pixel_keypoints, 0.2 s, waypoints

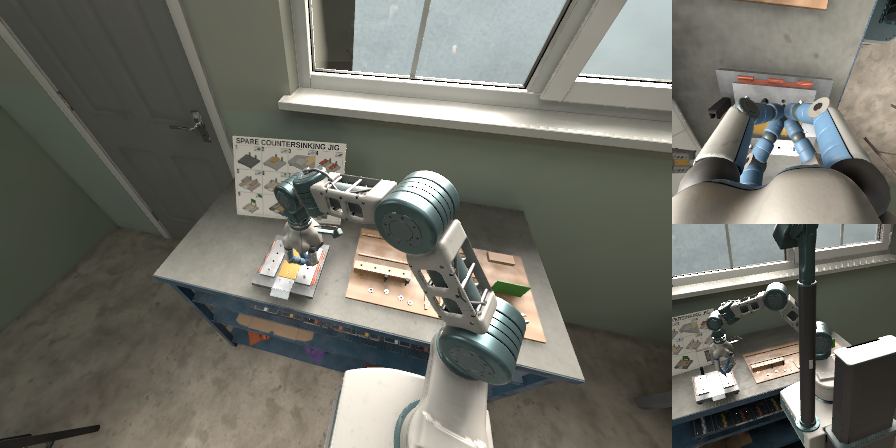R -90 103 754, 0 67 74, -81 44 -39, 6, tips 0 -12 157, 13 0 157, 0 13 157, -13 0 157. Base. Camera 728, 0 -67 -74

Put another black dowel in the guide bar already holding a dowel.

R465513507472549504467553509t500511494i483500490m500482490r518500489 B500500500
